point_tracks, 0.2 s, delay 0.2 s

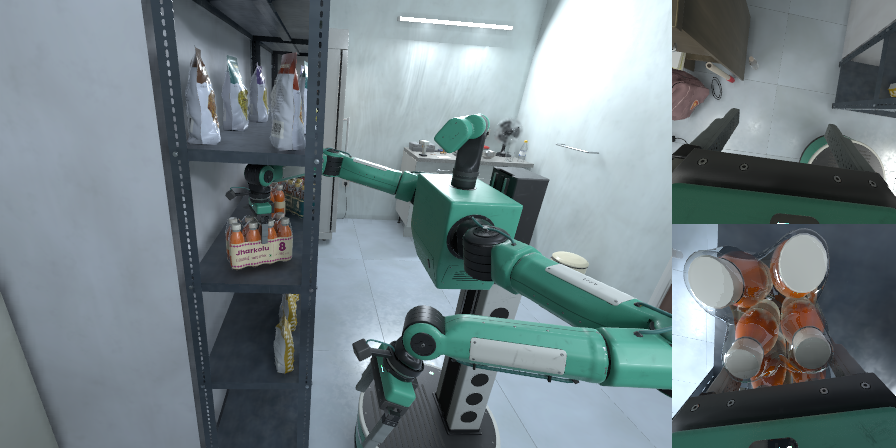R -257 34 1143, -7 92 38, -45 -37 81, 90. L 57 357 640, -45 84 32, -4 -38 92, 110. Base. Camera 1518, 6 -92 -38
0: (258.7, 199.6, 1.097)
1: (263.8, 239.8, 1.098)
2: (255.0, 227.0, 1.187)
10: (397.0, 366.9, 0.601)
11: (361.1, 383.0, 0.700)
12: (369.9, 444.7, 0.580)
base: (0.000, 0.000, 0.000)

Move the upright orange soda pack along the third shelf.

0: (262.1, 191.2, 1.157)
1: (270.6, 228.0, 1.170)
2: (255.1, 219.0, 1.235)
10: (397.8, 366.8, 0.601)
11: (361.7, 382.9, 0.700)
12: (370.6, 444.6, 0.579)
